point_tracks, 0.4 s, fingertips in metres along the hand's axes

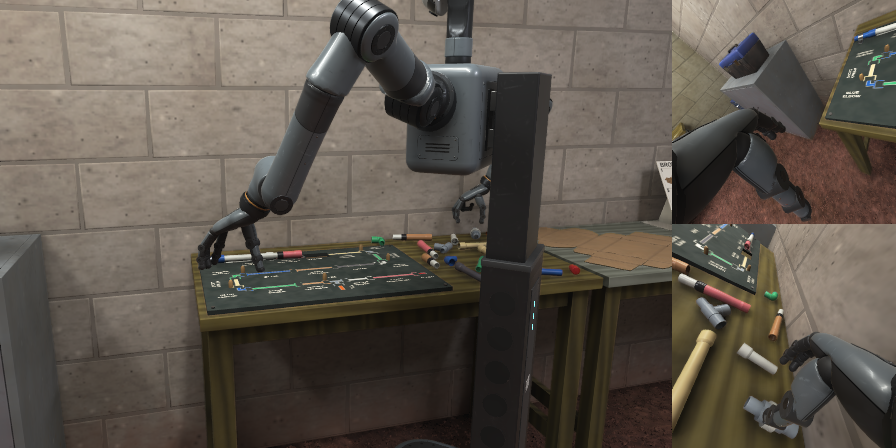R 497 -17 2116, 0 98 22, -98 -5 21, 68, tips 17 4 124, 27 89 125, 6 89 125, -13 40 67. L -217 85 1223, -1 97 22, 94 8 -33, 96, tips 17 13 122, 29 -106 123, 6 -107 125, -18 -107 121. Base. Camera 543, 0 -97 -23
0: (470.2, 186.5, 2.090)
1: (480.7, 218.9, 2.107)
2: (456.4, 217.9, 2.125)
3 thumb: (0.017, 0.004, 0.124)
4 index: (0.027, 0.089, 0.125)
5 middle: (0.006, 0.089, 0.125)
6 ring: (-0.013, 0.040, 0.067)
10: (232.1, 207.8, 1.196)
11: (258.1, 265.4, 1.204)
12: (210.6, 259.7, 1.242)
13 thumb: (0.017, 0.013, 0.122)
14 index: (0.029, -0.106, 0.123)
15 middle: (0.006, -0.107, 0.125)
16 ring: (-0.018, -0.107, 0.121)
base: (0.000, 0.000, 0.000)

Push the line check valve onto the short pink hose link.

0: (476.9, 186.2, 2.103)
1: (487.4, 218.4, 2.122)
2: (463.1, 217.6, 2.136)
10: (232.0, 207.9, 1.196)
11: (258.0, 265.5, 1.203)
12: (210.5, 259.8, 1.242)
